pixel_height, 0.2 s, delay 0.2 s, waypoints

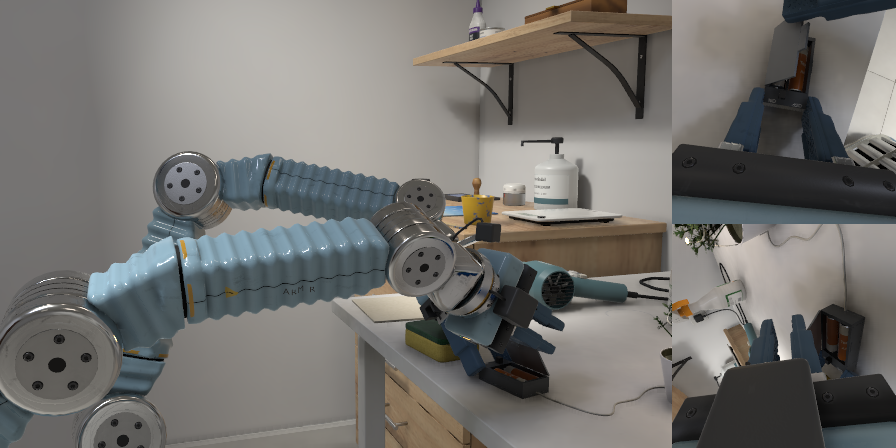R 232 218 727, 73 51 45, -44 86 -27, 17. L 185 270 789, 32 76 -57, -87 0 -50, 40. Camera 290, 0 13 99, 100 1 0

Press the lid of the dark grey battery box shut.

R529354047492500513500 L487359020501500499490
